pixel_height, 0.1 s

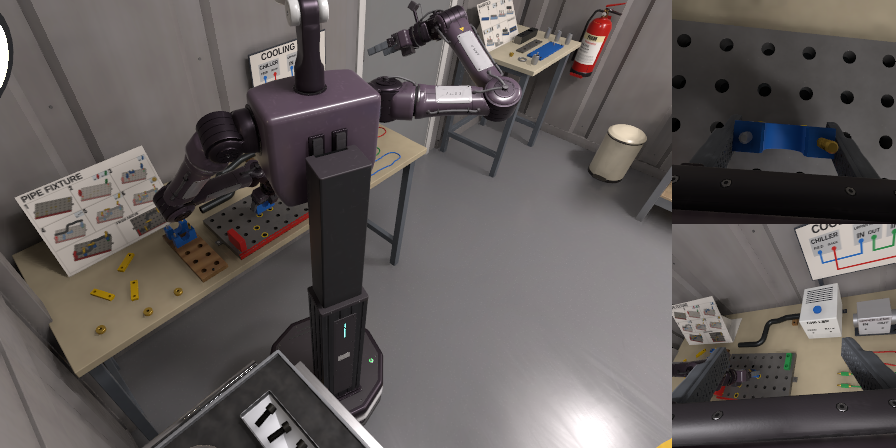R 146 559 1385, -81 50 30, 50 33 80, 110. L -274 1061 1193, -31 89 33, 72 0 70, 80. Base. Camera 1126, 0 70 71, 100 0 0

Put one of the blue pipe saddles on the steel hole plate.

R378051567500500500500 L262203059500500500491
